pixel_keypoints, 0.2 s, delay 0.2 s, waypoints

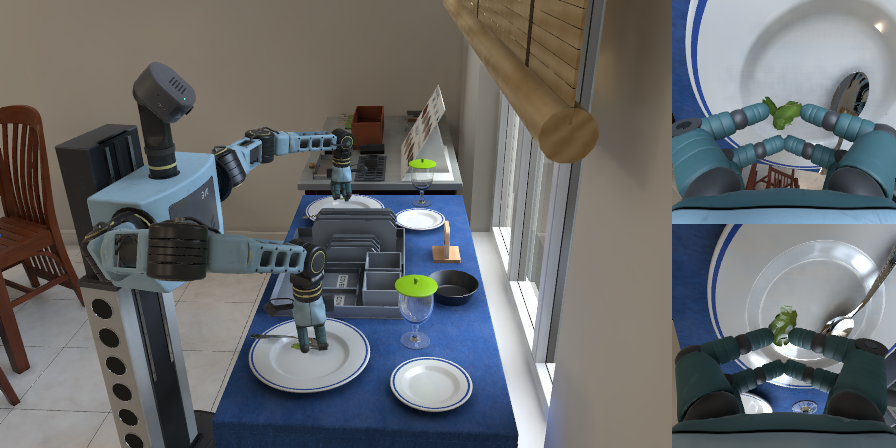R -52 267 1271, 5 91 42, -16 -41 90, 12, tips 19 -16 108, 19 12 108, -19 7 107, -19 -7 107. L 14 -78 2061, -3 91 41, 16 41 -90, 26, tips 19 21 109, 19 -21 110, -19 -6 108, -19 7 108. Base. Camera 1591, -4 -91 -42

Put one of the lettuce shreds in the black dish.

R470581483474659487473650479t500501500i500497499m500499499r500501499 L504409496504462500502457494t500498499i500504497m500503499r500497499 B500500500
